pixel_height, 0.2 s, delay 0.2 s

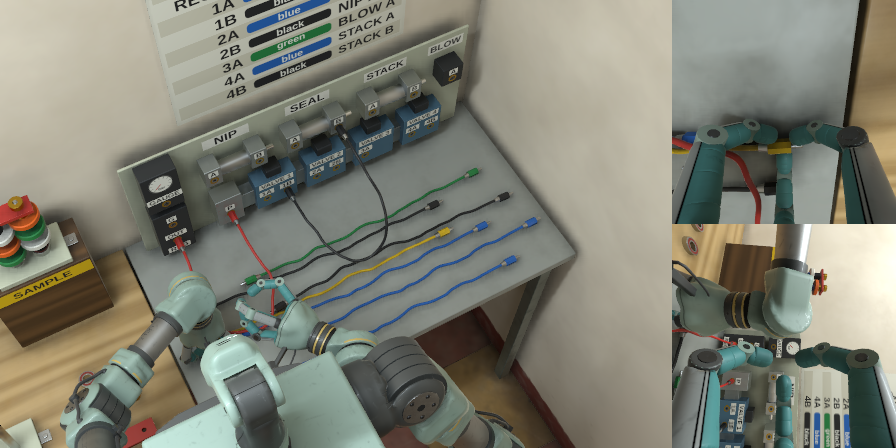R -180 1521 739, -88 1 47, 20 -90 40, 28, tips 0 -22 133, 19 11 133, -19 11 133. L -277 1761 751, -1 100 2, -62 1 -79, 17, tips 0 15 133, 16 -8 133, -15 -8 133. Base. Camera 1761, -1 86 51, 100 1 0

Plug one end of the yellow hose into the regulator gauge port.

R240301237500499502501t500500500i500500501m499500500 L205344000500500500483t500496495i488505492m512507490 B500500500
